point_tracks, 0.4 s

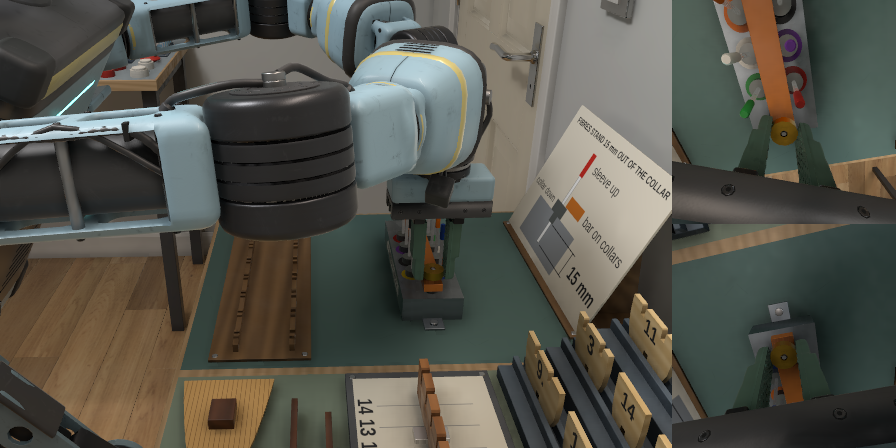R 114 50 800, -1 90 44, -100 3 -6, 25. L 108 -27 958, -1 90 44, -93 -17 34, 25. Base. Camera 1303, 0 -90 -44
0: (439.5, 170.4, 0.748)
1: (450.9, 265.4, 0.802)
2: (413.3, 266.5, 0.799)
10: (416.9, 121.4, 0.906)
11: (396.5, 201.2, 0.966)
12: (427.1, 206.4, 0.951)
base: (0.000, 0.000, 0.000)

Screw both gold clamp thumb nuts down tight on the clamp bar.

0: (440.1, 168.5, 0.747)
1: (440.8, 264.3, 0.800)
2: (423.7, 264.1, 0.800)
10: (417.0, 121.3, 0.906)
11: (404.8, 202.4, 0.962)
12: (418.8, 204.8, 0.955)
